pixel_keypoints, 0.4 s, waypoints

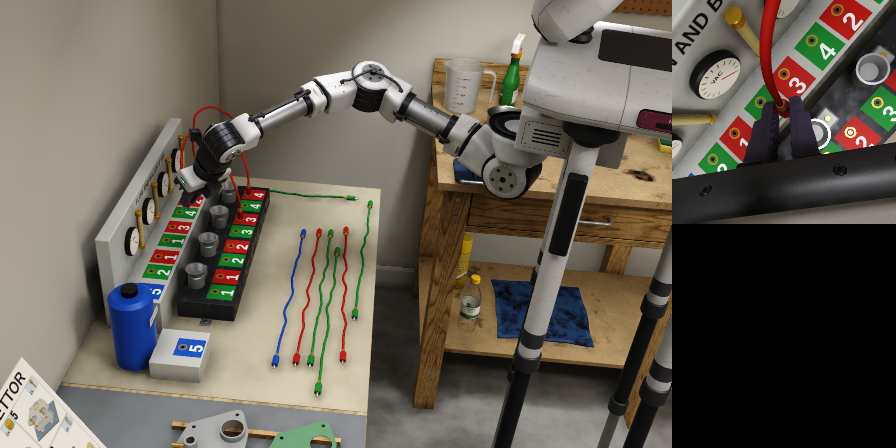R -330 -56 1688, -46 49 74, 67 -35 65, 12. Base. Camera 1087, 5 -83 -55

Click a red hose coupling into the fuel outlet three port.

R361450535336483536343478531 B500500500
